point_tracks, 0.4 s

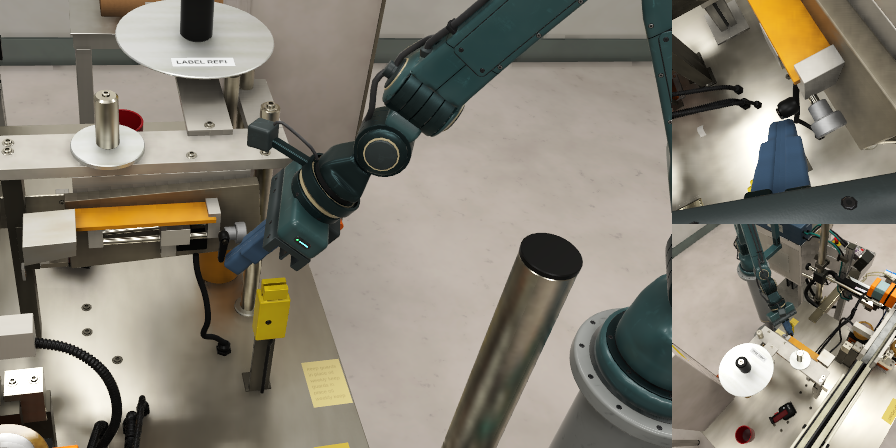R -105 38 898, -69 53 48, 2 -65 76, 0. Camera 829, 14 -75 -65
0: (313.4, 197.6, 0.840)
1: (236.5, 265.1, 0.890)
2: (238.6, 252.3, 0.905)

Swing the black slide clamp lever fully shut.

0: (298.0, 194.3, 0.835)
1: (218.0, 260.0, 0.883)
2: (220.4, 247.1, 0.899)
